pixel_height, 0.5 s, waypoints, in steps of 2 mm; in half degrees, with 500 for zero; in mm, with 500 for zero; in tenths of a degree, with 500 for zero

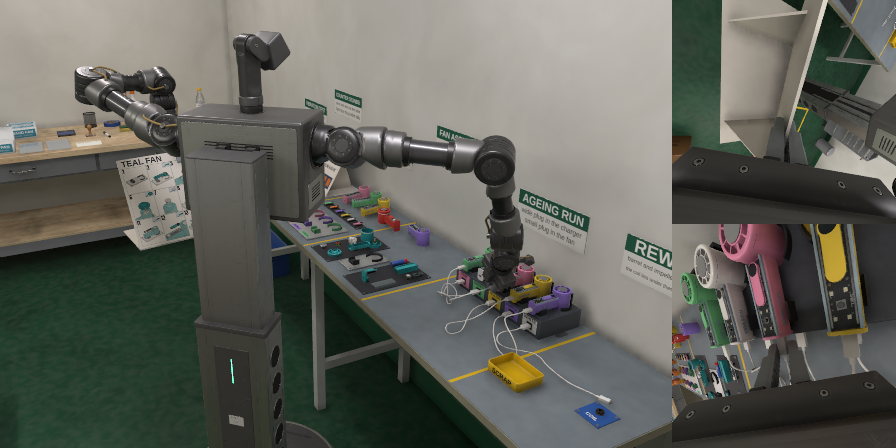R 477 891 1661, 2 82 57, 38 52 -76, 14. L -541 585 2013, 28 87 -41, 48 -50 -72, 3. Base. Camera 1782, 0 38 92, 100 1 0

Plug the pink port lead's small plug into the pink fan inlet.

R491285446500500500486 L178158599500500500498 B500500499
